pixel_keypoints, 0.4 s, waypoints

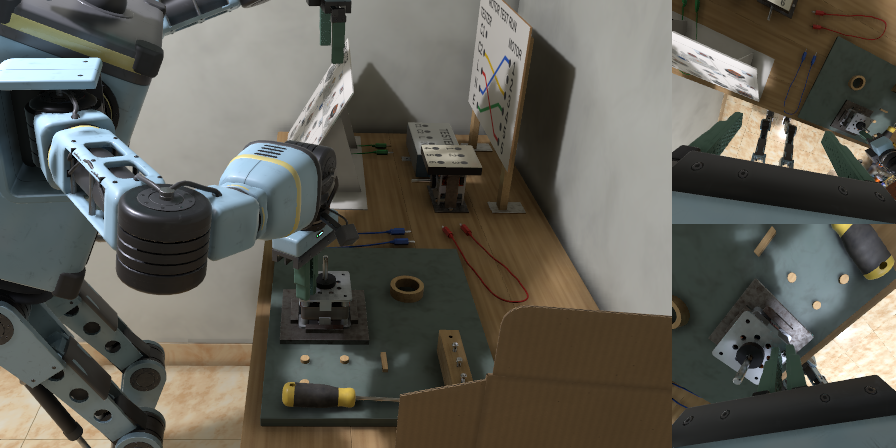R -46 101 1132, -2 87 49, -52 41 -75, 8. L -9 -322 1327, -3 88 48, 19 48 -86, 110. Base. Camera 734, 3 -88 -48

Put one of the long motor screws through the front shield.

R468495499475594492463595507 L496139500501251500488222500 B500500500
